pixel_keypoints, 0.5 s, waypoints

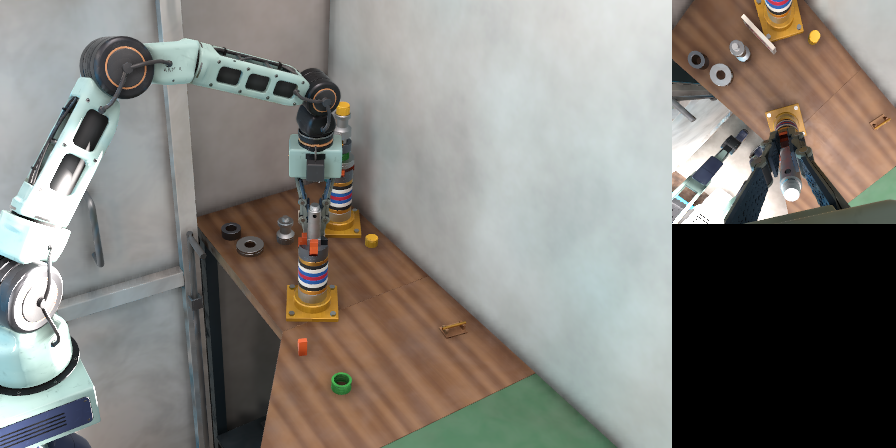R -42 0 1582, -3 81 58, 100 1 3, 15. Base. Camera 1092, 4 -82 -57

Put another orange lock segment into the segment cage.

R478420500464498500490499500 B500500500
